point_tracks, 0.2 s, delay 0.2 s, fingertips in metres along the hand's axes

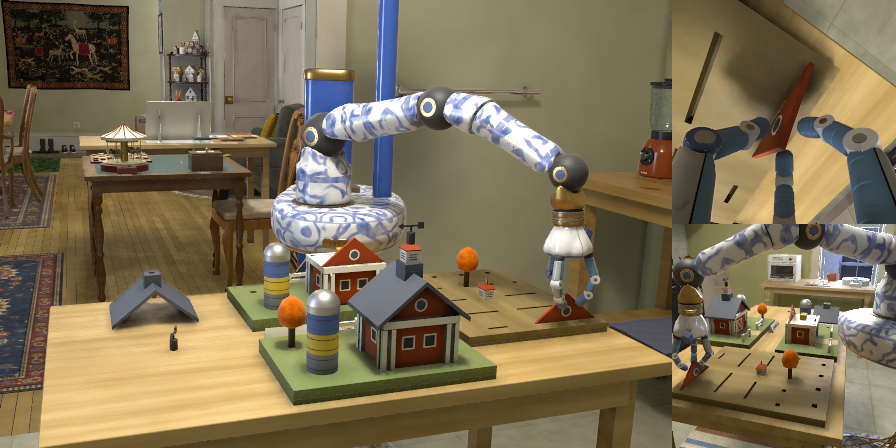R 460 149 1476, 4 99 15, 33 13 -94, 30, tips 0 -23 147, 20 11 147, -20 12 147. Base. Camera 488, 2 -98 -21
0: (567.0, 238.5, 1.458)
1: (558.8, 295.1, 1.500)
2: (574.4, 300.8, 1.453)
3 thumb: (0.000, -0.023, 0.147)
4 index: (0.020, 0.011, 0.147)
5 middle: (-0.020, 0.012, 0.147)
base: (0.000, 0.000, 0.000)

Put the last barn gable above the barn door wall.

0: (566.8, 238.4, 1.458)
1: (562.5, 296.4, 1.488)
2: (570.4, 299.2, 1.464)
3 thumb: (0.000, -0.008, 0.147)
4 index: (0.010, 0.005, 0.147)
5 middle: (-0.010, 0.005, 0.147)
